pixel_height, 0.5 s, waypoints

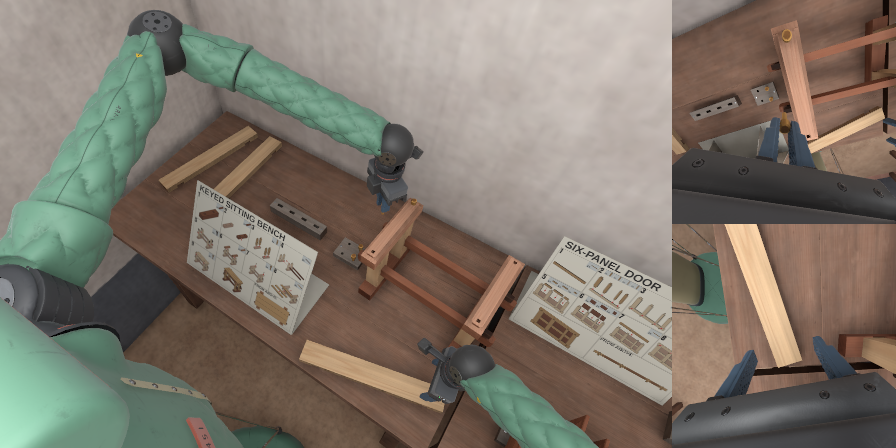R 225 1065 250, -20 97 12, 44 -2 90, 78. L 112 853 623, -1 100 0, 40 0 -91, 14. Base. Camera 1193, -1 83 55, 100 1 0

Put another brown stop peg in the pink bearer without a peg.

R378371064502488509500 L452227323500502499487 B500500500
